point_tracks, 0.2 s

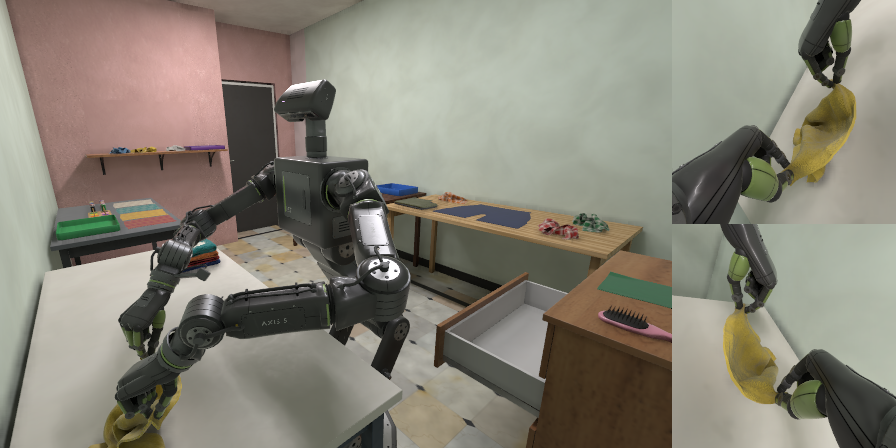R -418 288 732, -2 98 20, -35 18 -92, 0, tips 14 43 124, 16 57 126, 7 45 63, -10 43 56, -22 42 51. L -319 331 574, -5 97 25, 100 5 0, 0, tips 16 -42 122, 16 -57 124, 6 -45 63, -10 -43 56, -22 -42 51. Base. Camera 1370, -2 -96 -27
0: (143.5, 301.5, 0.708)
1: (152.3, 349.1, 0.741)
2: (144.4, 353.9, 0.723)
3: (0.014, 0.043, 0.124)
4: (0.016, 0.057, 0.126)
5: (0.007, 0.045, 0.063)
6: (-0.010, 0.043, 0.056)
7: (-0.022, 0.042, 0.051)
10: (146.9, 352.2, 0.544)
11: (159.2, 411.6, 0.574)
12: (147.9, 411.0, 0.574)
13: (0.016, -0.042, 0.122)
14: (0.016, -0.057, 0.124)
15: (0.006, -0.045, 0.063)
16: (-0.010, -0.043, 0.056)
17: (-0.022, -0.042, 0.051)
base: (0.000, 0.000, 0.000)

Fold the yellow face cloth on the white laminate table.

0: (144.2, 289.2, 0.713)
1: (152.8, 336.8, 0.746)
2: (144.7, 341.2, 0.728)
3: (0.020, 0.081, 0.102)
4: (0.024, 0.019, 0.103)
6: (-0.011, 0.042, 0.056)
7: (-0.021, 0.042, 0.051)
10: (150.8, 336.1, 0.546)
11: (163.1, 396.0, 0.576)
12: (151.5, 395.8, 0.576)
13: (0.020, -0.073, 0.105)
14: (0.023, -0.025, 0.106)
17: (-0.021, -0.041, 0.051)
